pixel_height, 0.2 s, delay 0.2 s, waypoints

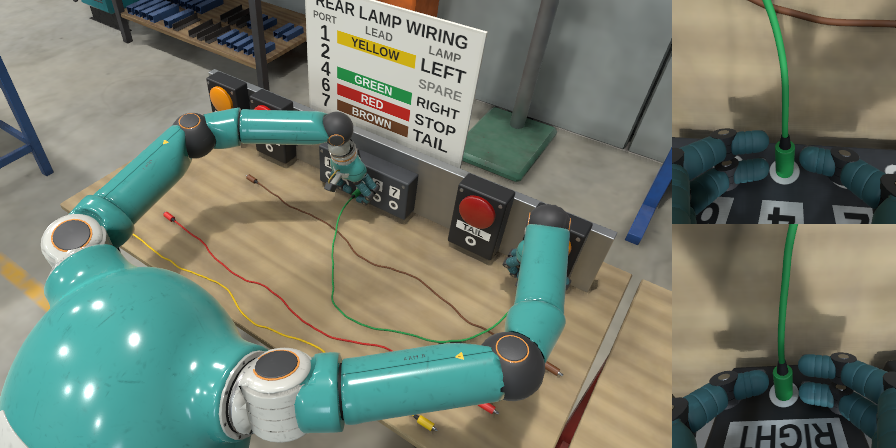R 415 883 745, 20 94 26, -80 0 60, 21, tips 0 -20 130, 12 19 131, -12 18 131. L 47 884 1017, 20 96 19, -79 5 62, 22, tips 0 20 129, 12 -19 131, -12 -18 131. Base. Camera 930, 0 69 72, 100 0 0

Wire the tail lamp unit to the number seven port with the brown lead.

R530282063500500500499t500500500i500500500m500500500 L349196061500499500499t500499500i500500500m500500500 B500500500
